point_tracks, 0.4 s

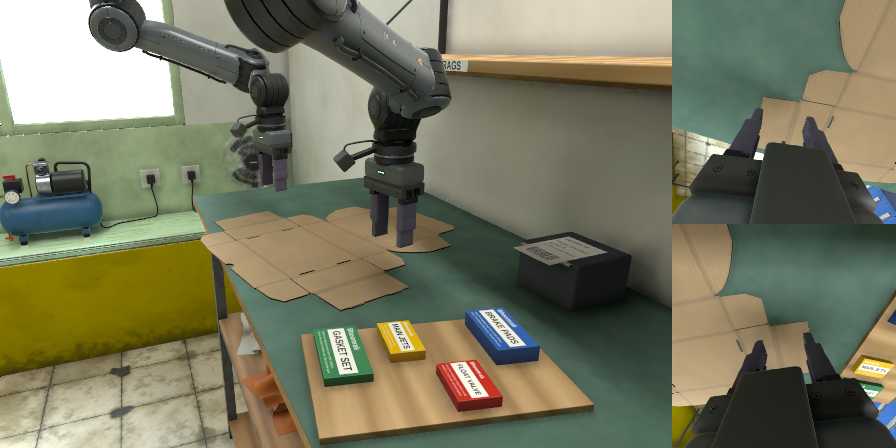R 93 16 859, 1 95 32, 56 26 -79, 54. L -144 -96 1194, 1 95 33, 56 27 -79, 58. Base. Camera 378, -1 -95 -32
0: (392.8, 161.5, 0.820)
1: (377.2, 226.6, 0.888)
2: (405.8, 238.9, 0.830)
10: (270.1, 129.5, 1.155)
11: (280.7, 185.1, 1.163)
12: (265.0, 178.2, 1.225)
base: (0.000, 0.000, 0.000)

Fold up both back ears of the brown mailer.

0: (403.3, 175.5, 0.851)
1: (397.4, 241.5, 0.899)
2: (405.0, 245.0, 0.883)
10: (285.8, 141.3, 1.169)
11: (290.1, 193.3, 1.200)
12: (285.9, 191.4, 1.216)
